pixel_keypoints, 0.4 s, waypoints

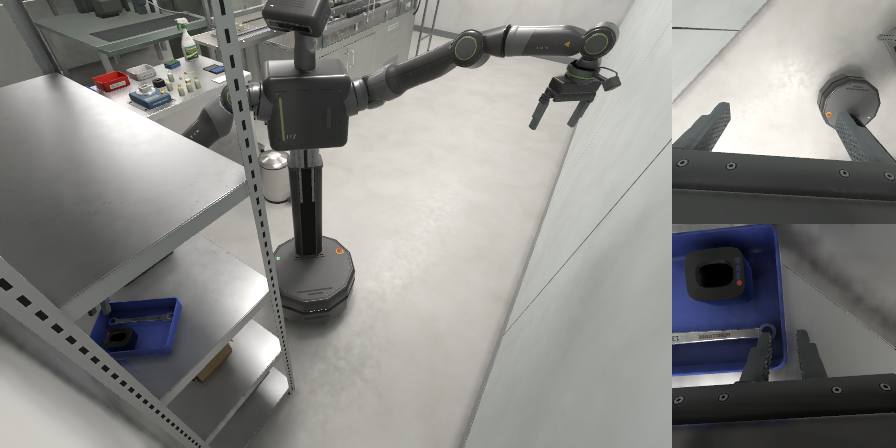R -636 230 882, 3 94 35, -99 7 -11, 26. L 601 -279 908, -3 70 71, -98 10 -15, 110. Camera 1810, 3 -70 -71

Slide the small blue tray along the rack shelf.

R253578507275635507257637507 L739283500
